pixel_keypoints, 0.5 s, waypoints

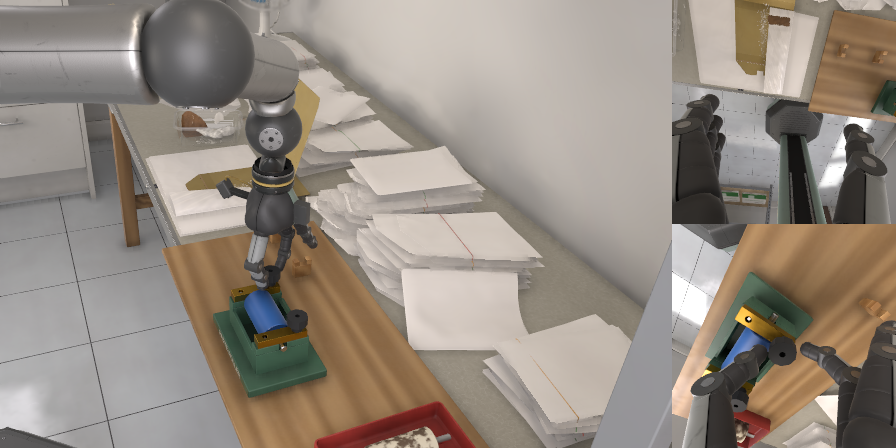R -98 71 1034, -6 85 51, 42 -45 79, 35, tips 0 -27 145, 23 96 135, 0 25 146, -23 95 136. L -243 -291 1206, -7 85 53, 48 49 -73, 126, tips 0 76 145, 23 -74 147, 0 -74 147, -23 -74 147. Base. Camera 726, 6 -85 -53

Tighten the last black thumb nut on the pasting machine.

R436465499445582501426553498t500501500i500506494m500500500r500506496 L361154500 B500500500
